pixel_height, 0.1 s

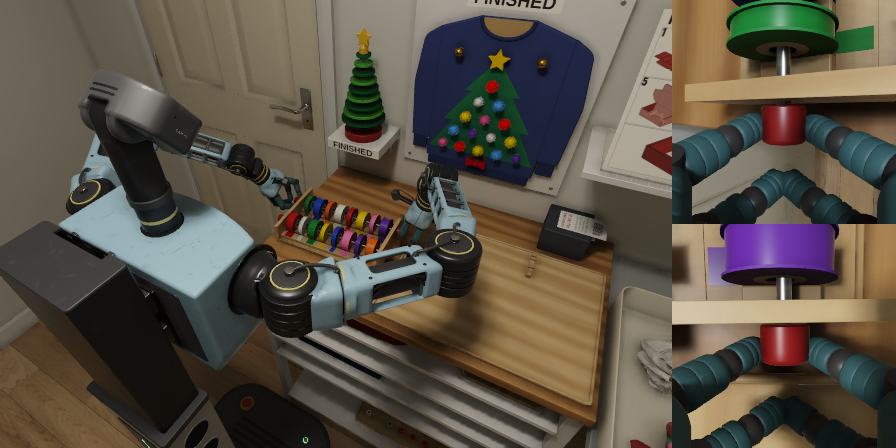R 169 764 803, -23 96 16, 47 -4 88, 19, tips 19 -17 130, 19 18 130, -19 5 127, -19 -5 127. L -165 765 981, 53 82 22, -42 48 -77, 17, tips 18 16 130, 19 -16 130, -19 -5 130, -19 5 130. Base. Camera 802, -3 66 75, 100 4 0

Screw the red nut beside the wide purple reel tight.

R408234040477500512485t499523489i500463478m500475483r500525483 L292199039523501486485t500475487i501539473m500534473r500465472 B500500500
